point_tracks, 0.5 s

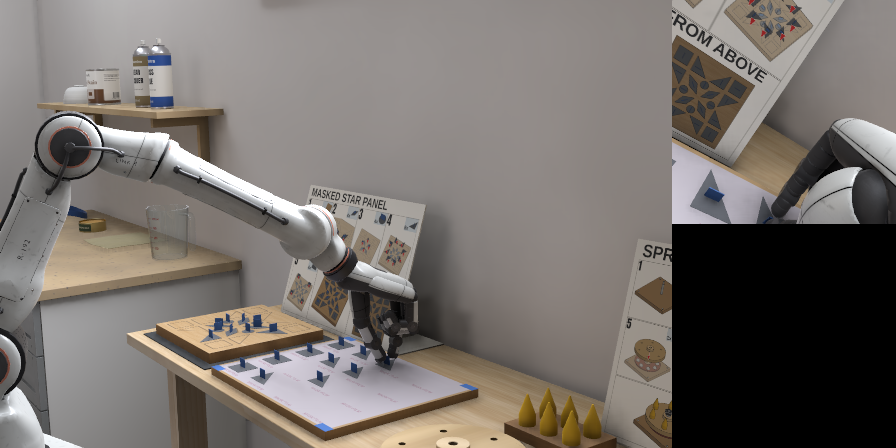R 93 231 1717, 12 97 22, 89 -20 40, 0, tips 22 54 177, 23 79 179, 9 62 106, -14 57 93, -31 55 84. Base. Camera 563, -3 -99 -17
0: (378.3, 286.7, 1.690)
1: (380.8, 350.4, 1.713)
2: (390.3, 347.6, 1.721)
3: (0.022, 0.054, 0.177)
4: (0.023, 0.079, 0.179)
5: (0.009, 0.062, 0.106)
6: (-0.014, 0.057, 0.093)
7: (-0.031, 0.055, 0.084)
base: (0.000, 0.000, 0.000)

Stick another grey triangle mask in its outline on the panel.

0: (378.3, 288.3, 1.691)
1: (380.7, 352.0, 1.713)
2: (390.2, 349.2, 1.722)
3: (0.023, 0.064, 0.174)
4: (0.025, 0.067, 0.175)
5: (0.009, 0.061, 0.101)
6: (-0.014, 0.057, 0.090)
7: (-0.030, 0.056, 0.081)
